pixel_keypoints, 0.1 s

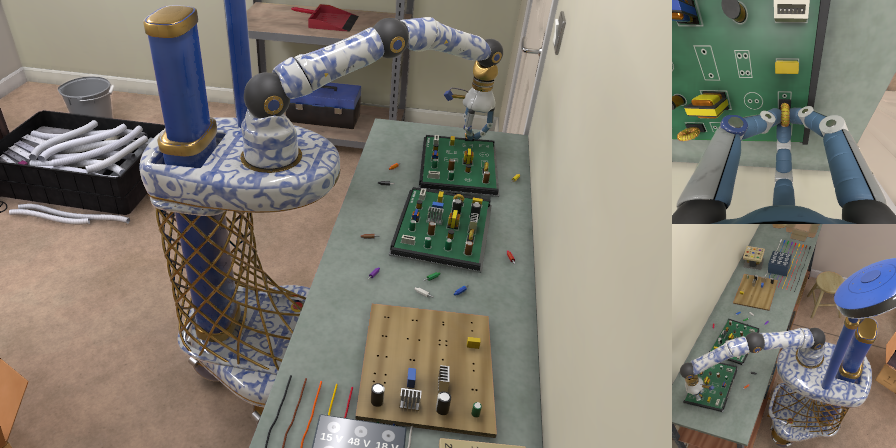R 408 -268 1800, -5 80 60, 63 -44 64, 6, tips 0 -10 146, 10 6 146, -10 6 146. Base. Camera 940, 0 -79 -61

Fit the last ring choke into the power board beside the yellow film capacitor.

R642312501633368502636365499t500507496i492496496m509496495 B500500500
